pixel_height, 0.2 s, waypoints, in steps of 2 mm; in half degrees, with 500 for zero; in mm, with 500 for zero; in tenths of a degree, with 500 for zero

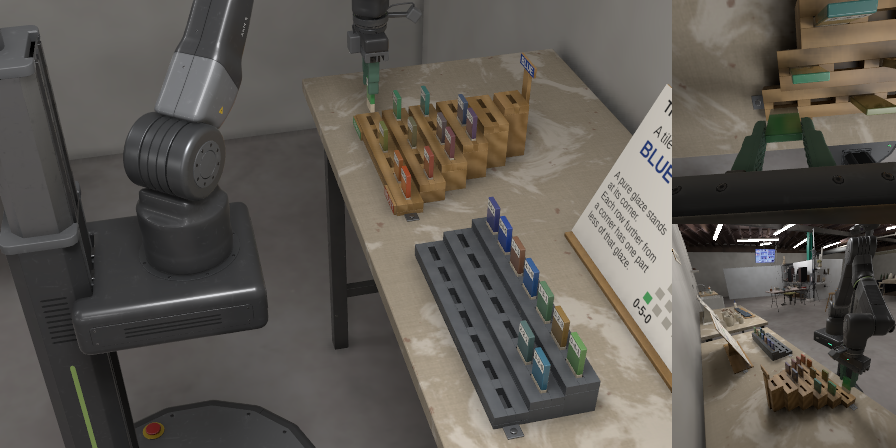R 46 872 1662, 0 100 0, 20 0 -98, 35. Base. Camera 1802, -2 59 80, 100 3 0

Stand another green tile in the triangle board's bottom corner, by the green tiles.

R370085462501500500490 B500500500
